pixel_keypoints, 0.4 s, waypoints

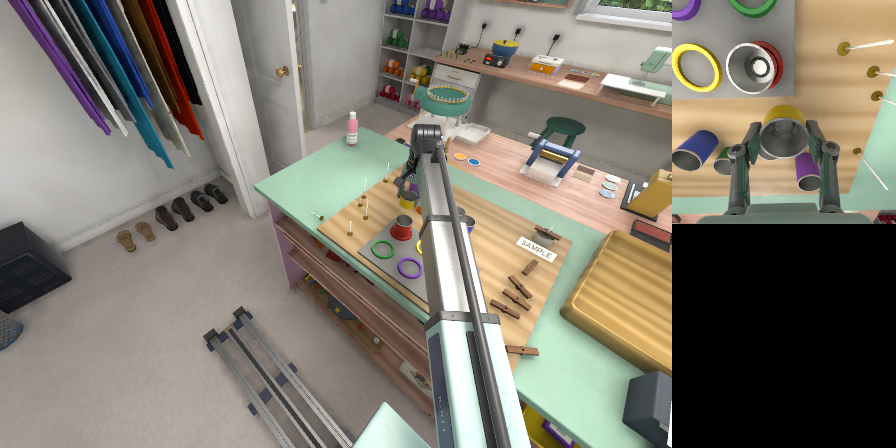R 250 -89 904, 0 67 74, -73 -51 46, 55. Base. Camera 724, 0 -68 -74

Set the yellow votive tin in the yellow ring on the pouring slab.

R602443390601495402582479400 B500500500
